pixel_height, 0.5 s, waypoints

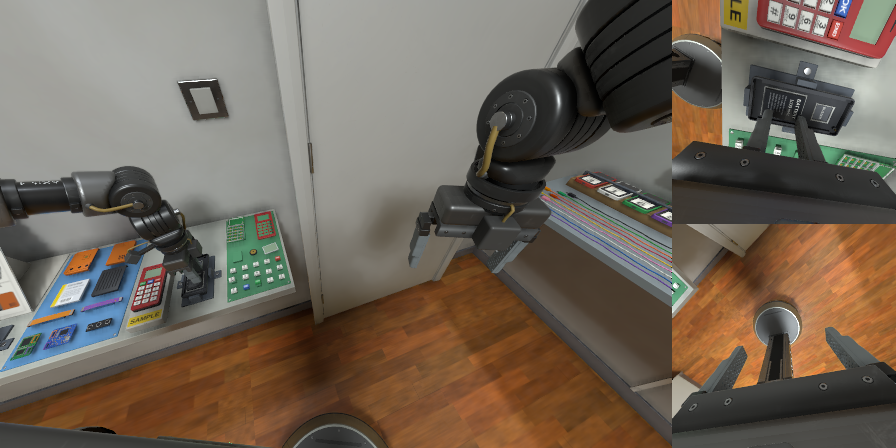R 180 275 209, 0 100 0, 100 0 -7, 110. L -398 543 368, 0 100 1, -34 0 94, 32. Camera 595, 0 69 73, 100 0 0

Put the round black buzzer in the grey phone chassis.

R453259320500500500500 L250246036499500500500
